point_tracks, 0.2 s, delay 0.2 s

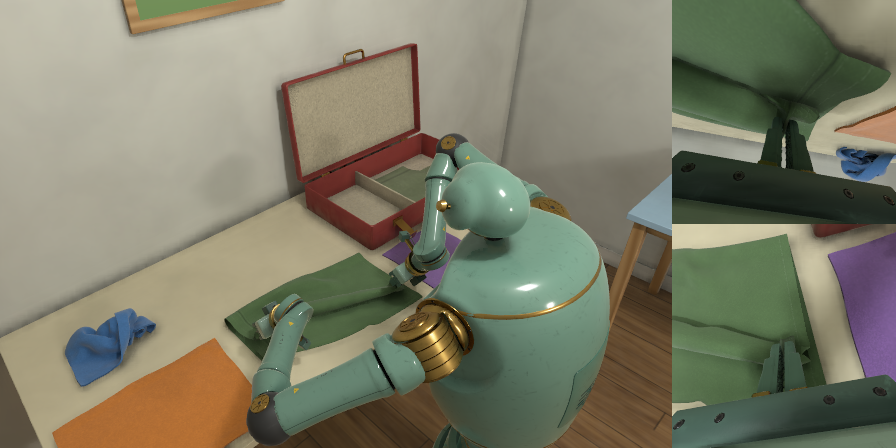R 173 164 1472, -34 44 83, 75 -40 52, 4. L -190 268 1358, -44 28 85, -75 40 -52, 6. Base. Camera 1037, -4 -82 -57
0: (414.0, 264.4, 1.372)
1: (391.7, 281.5, 1.466)
2: (397.5, 277.7, 1.479)
10: (279.5, 317.8, 1.256)
11: (259.7, 325.9, 1.351)
12: (267.9, 321.0, 1.365)
base: (0.000, 0.000, 0.000)

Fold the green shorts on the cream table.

0: (414.4, 264.8, 1.372)
1: (392.7, 281.7, 1.467)
2: (397.5, 278.5, 1.477)
10: (279.7, 317.9, 1.256)
11: (259.8, 326.0, 1.351)
12: (267.9, 321.1, 1.365)
